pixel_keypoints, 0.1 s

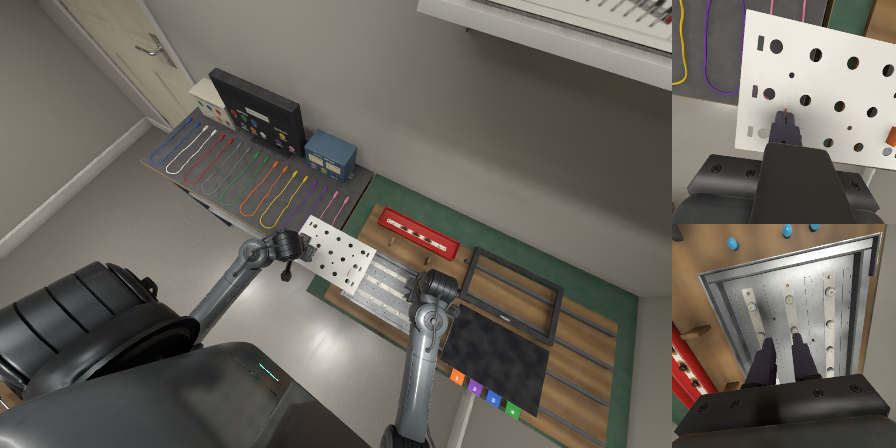R 250 227 744, -1 36 93, -50 81 -31, 25. L -101 88 783, 12 15 98, 87 46 -17, 1. Base. Camera 869, 0 -36 -93

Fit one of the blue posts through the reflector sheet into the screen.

R605601495591596496587614496 L476547487485548490482546488 B500500500
